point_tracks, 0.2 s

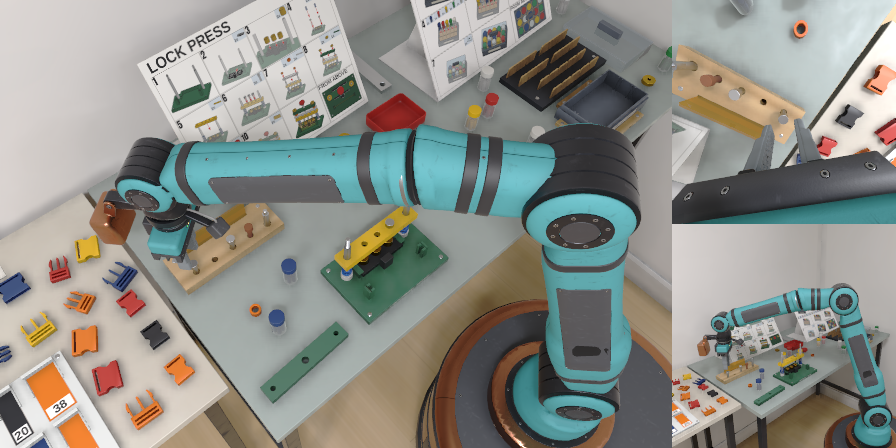R -254 51 988, -1 53 85, -13 84 -53, 29. Camera 949, 0 -54 -84
0: (170.9, 214.2, 0.887)
1: (191.1, 240.2, 1.002)
2: (183.5, 265.0, 0.975)

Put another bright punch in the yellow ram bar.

0: (172.5, 217.7, 0.897)
1: (192.4, 243.1, 1.011)
2: (184.8, 267.7, 0.985)
